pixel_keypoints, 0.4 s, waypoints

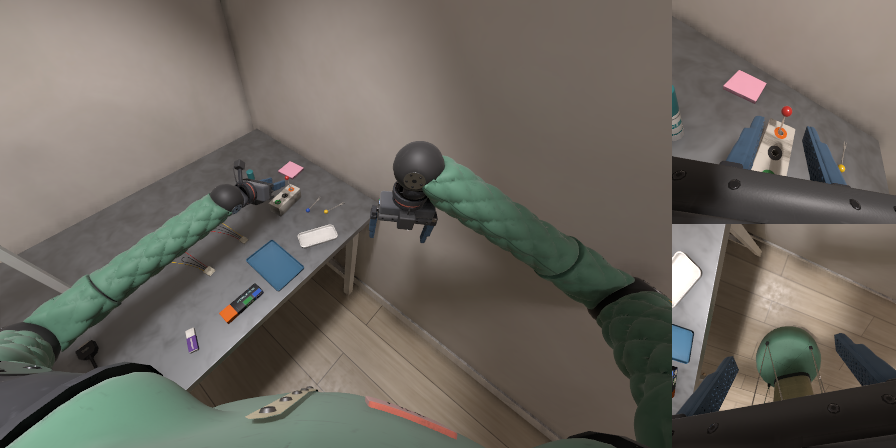R 148 25 654, 0 62 79, 99 10 -8, 110. L -206 -141 928, 47 -36 81, 88 23 -42, 45. Camera 759, 0 -62 -79

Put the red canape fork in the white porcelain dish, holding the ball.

R570463500533510500587518500 L415452505448440503433434503
